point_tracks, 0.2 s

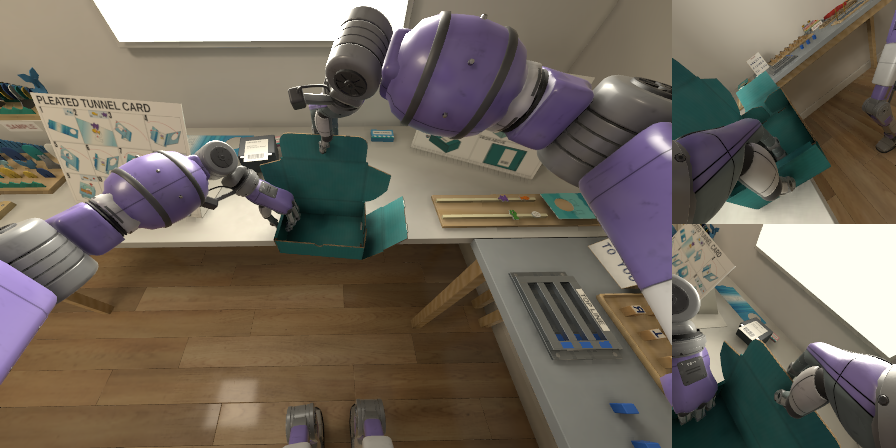R -24 -162 481, -1 58 81, -34 -77 54, 0, tips 20 47 121, 21 60 127, 4 52 124, -12 46 120. L -141 4 600, 0 59 81, -100 -4 3, 9, tips 15 -34 124, 21 -60 125, 4 -58 125, -13 -58 122. Base. Camera 1329, 0 -59 -80
0: (321.6, 87.4, 0.384)
1: (325.3, 150.1, 0.476)
2: (322.4, 144.7, 0.487)
3: (0.020, 0.047, 0.121)
4: (0.021, 0.060, 0.127)
5: (0.004, 0.052, 0.124)
6: (-0.012, 0.046, 0.120)
10: (272.0, 193.2, 0.503)
11: (276.9, 224.3, 0.600)
12: (287.8, 224.7, 0.600)
13: (0.015, -0.034, 0.124)
14: (0.021, -0.060, 0.125)
15: (0.004, -0.058, 0.125)
16: (-0.013, -0.058, 0.122)
base: (0.000, 0.000, 0.000)

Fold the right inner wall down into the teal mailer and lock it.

0: (321.8, 90.2, 0.388)
1: (325.6, 152.1, 0.480)
2: (322.7, 146.7, 0.491)
3: (0.014, 0.075, 0.103)
4: (0.020, 0.039, 0.119)
5: (0.005, 0.038, 0.115)
6: (-0.011, 0.043, 0.119)
10: (272.2, 194.1, 0.508)
11: (277.1, 225.1, 0.605)
12: (287.4, 225.5, 0.604)
14: (0.021, -0.057, 0.125)
15: (0.004, -0.060, 0.125)
16: (-0.013, -0.059, 0.122)
